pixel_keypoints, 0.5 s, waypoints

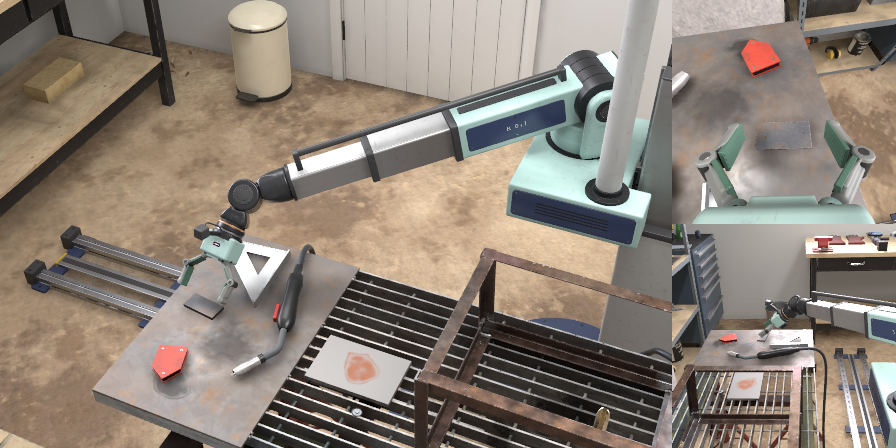R -286 149 1990, -41 91 -7, -83 -34 44, 96. Camera 2235, -4 -76 -65

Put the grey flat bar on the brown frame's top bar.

R391544507387635507346605507
